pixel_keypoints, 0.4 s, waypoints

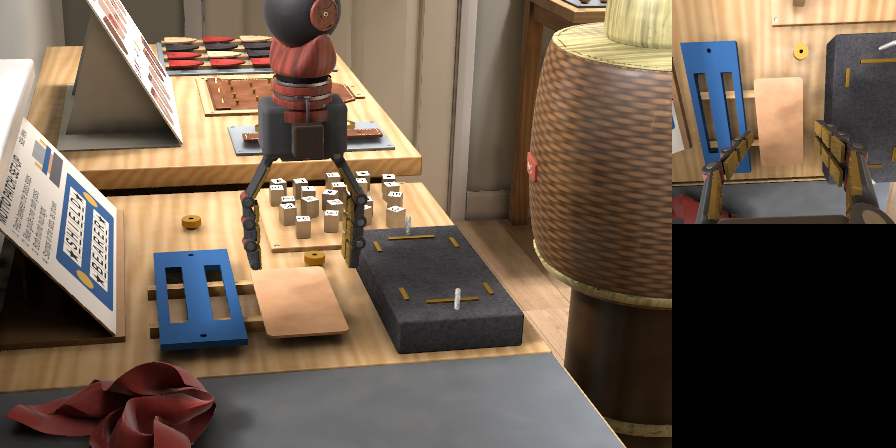R -37 33 1270, -1 93 37, 98 -6 17, 96. Camera 555, 1 -93 -36

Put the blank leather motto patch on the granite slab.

R460449513411600513510590513
